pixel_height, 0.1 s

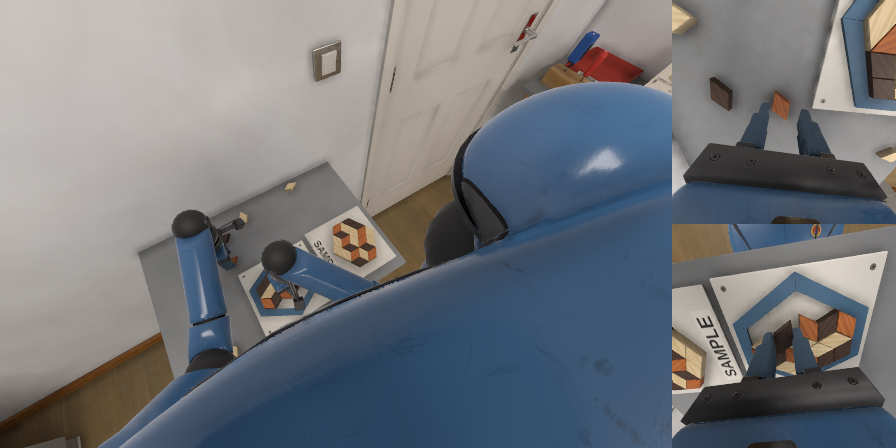R -121 748 194, 0 100 1, -82 1 -58, 26. L -333 756 273, 0 100 0, 46 -1 -89, 40. Base. Camera 809, 0 89 46, 100 0 0

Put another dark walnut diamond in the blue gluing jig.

R292286059499506501496 L226258050500498500500 B500500500
